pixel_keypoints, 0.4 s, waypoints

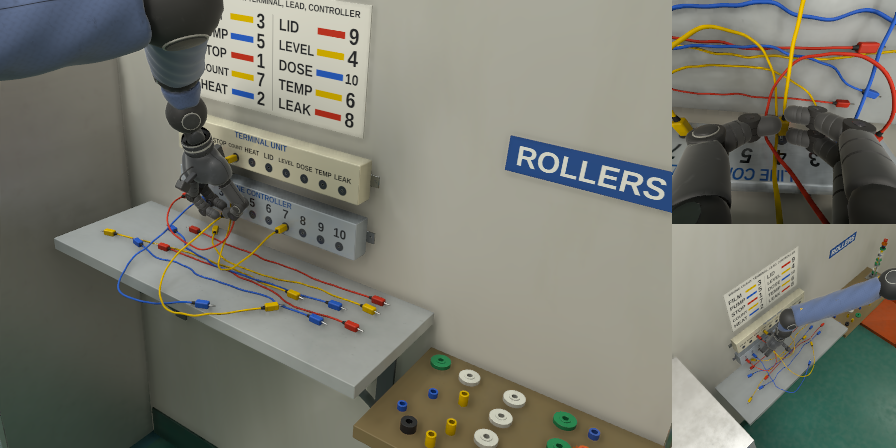R -242 -22 1410, 15 71 69, -84 -28 47, 4, tips 0 -15 159, 15 9 162, -15 13 162. Base. Camera 697, 5 -90 -43

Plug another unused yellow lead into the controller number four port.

R375420505394485506387481504t500513492i500489494m500488493 B500500500
